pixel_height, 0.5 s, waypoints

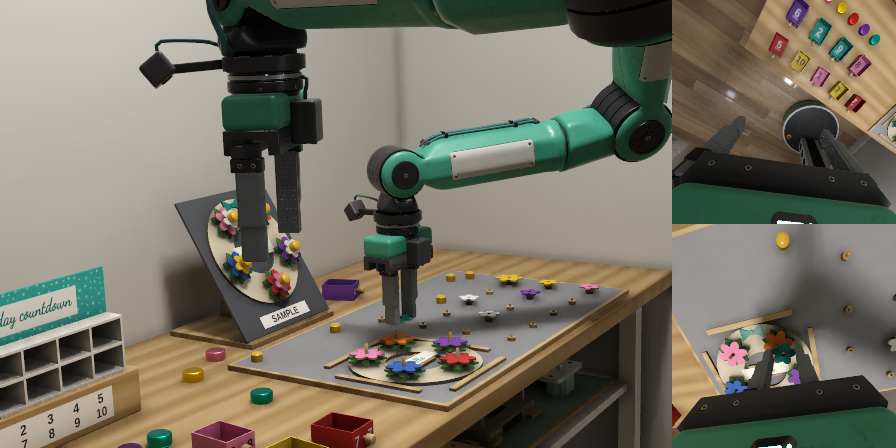R 78 418 1524, 0 100 1, 61 -1 79, 32. L -61 174 911, 0 100 0, 19 0 98, 110. Base. Camera 483, -1 18 98, 100 4 0

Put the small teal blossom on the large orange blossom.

R395314064500494500496 L273231310500500500500 B500500500
